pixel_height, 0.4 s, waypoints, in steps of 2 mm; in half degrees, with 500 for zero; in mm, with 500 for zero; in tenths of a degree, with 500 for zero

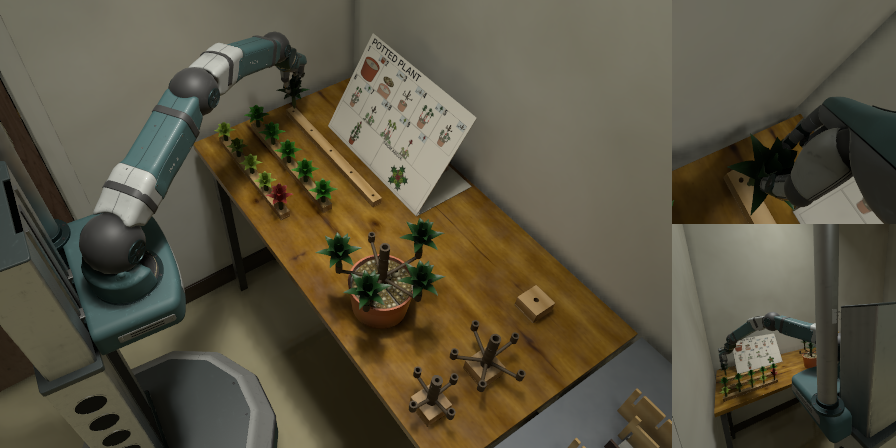R -127 1097 1418, -9 99 6, 52 0 86, 16, tips 14 25 124, 16 67 125, 6 44 64. Base. Camera 1976, 0 77 64, 100 0 0

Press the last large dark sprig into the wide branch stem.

R300089460500509501485t505541482i507459479m500501499 B500500500
